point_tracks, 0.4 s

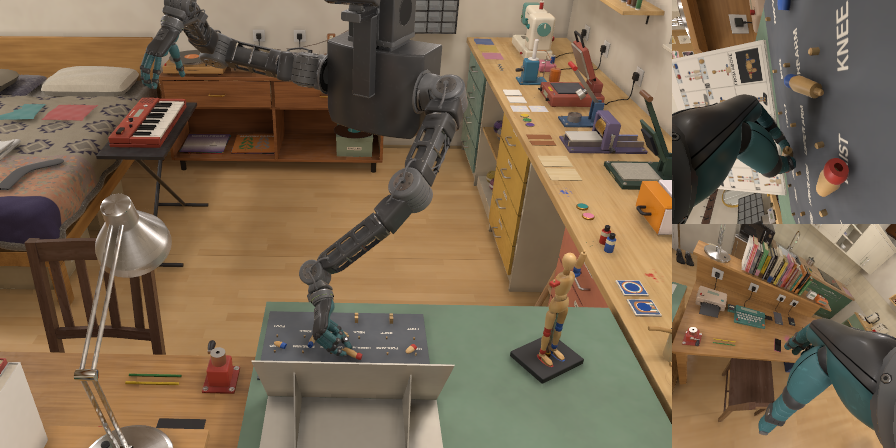R -481 -415 1786, 0 85 52, -52 45 -73, 96, tips 15 -12 123, 21 106 124, 4 106 125, -13 107 122. L 23 335 1674, 72 69 -4, 50 -49 71, 4, tips 15 -32 125, 16 -59 125, 7 -44 71, -10 -40 63. Base. Camera 1186, 0 -85 -52
0: (160.4, 35.3, 1.724)
1: (180.9, 72.2, 1.828)
2: (151.7, 83.5, 1.744)
3: (0.015, -0.012, 0.123)
4: (0.021, 0.106, 0.124)
5: (0.004, 0.106, 0.125)
6: (-0.013, 0.107, 0.122)
10: (311.3, 317.0, 1.678)
11: (345.9, 345.4, 1.682)
12: (341.4, 351.1, 1.665)
13: (0.015, -0.032, 0.125)
14: (0.016, -0.059, 0.125)
15: (0.007, -0.044, 0.071)
16: (-0.010, -0.040, 0.063)
base: (0.000, 0.000, 0.000)

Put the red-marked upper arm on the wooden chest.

10: (311.4, 308.8, 1.663)
11: (345.9, 337.9, 1.666)
12: (342.2, 342.6, 1.652)
13: (0.015, -0.038, 0.124)
14: (0.017, -0.053, 0.124)
15: (0.007, -0.044, 0.068)
16: (-0.010, -0.041, 0.061)
